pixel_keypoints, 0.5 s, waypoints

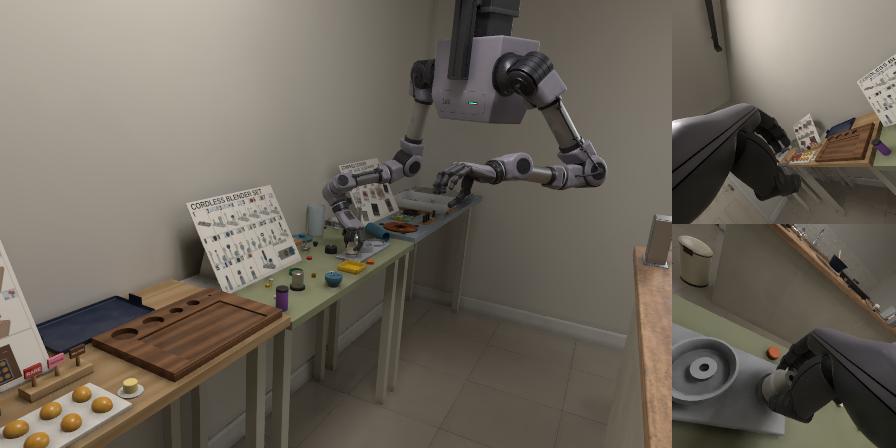R 63 83 1888, -6 97 25, 71 22 -67, 31, tips 15 22 124, 22 69 126, 5 68 125, -12 43 56, -28 40 50. L 284 -72 1304, -63 77 -13, 70 63 35, 40, tips 15 -19 124, 23 -74 125, 5 -75 125, -13 -75 122, -34 -75 109. Base. Camera 1393, 6 -97 -26

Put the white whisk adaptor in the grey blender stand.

R518487501512531498518535503t506541483i498477492m500480491r500500500l500499501 L634406500613467499601447501t500500500i500500500m500501500r500500500l500500500 B500500500
